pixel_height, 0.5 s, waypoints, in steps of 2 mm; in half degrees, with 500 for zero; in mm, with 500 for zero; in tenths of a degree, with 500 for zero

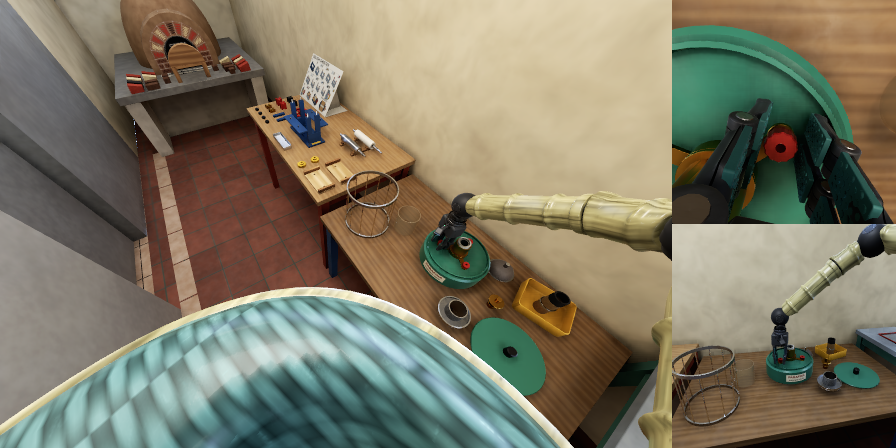R 444 803 516, 0 100 0, -22 0 98, 32. Base. Camera 1621, 0 79 61, 100 0 0

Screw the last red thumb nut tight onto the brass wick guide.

R441241409500392500500 B500500500
